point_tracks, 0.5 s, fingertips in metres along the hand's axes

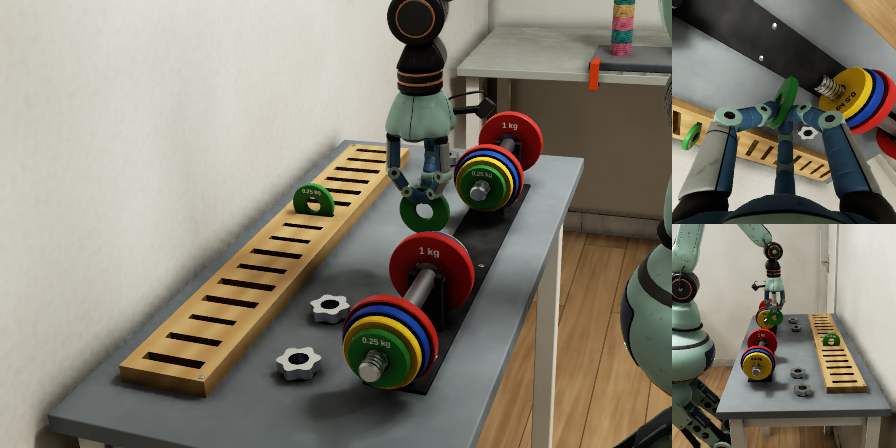R 120 -42 1253, 6 91 42, -38 41 -83, 3, tips 0 -15 145, 6 5 143, -4 5 144. Base. Camera 635, -6 -91 -42
0: (419.6, 109.8, 1.204)
1: (424.0, 189.6, 1.263)
2: (419.0, 196.0, 1.244)
3 thumb: (0.000, -0.015, 0.145)
4 index: (0.006, 0.005, 0.143)
5 middle: (-0.004, 0.005, 0.144)
base: (0.000, 0.000, 0.000)

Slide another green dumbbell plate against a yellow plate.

0: (429.5, 115.5, 1.196)
1: (436.1, 192.5, 1.265)
2: (426.5, 205.4, 1.226)
3 thumb: (0.000, 0.012, 0.129)
4 index: (-0.021, -0.012, 0.118)
5 middle: (0.024, -0.013, 0.117)
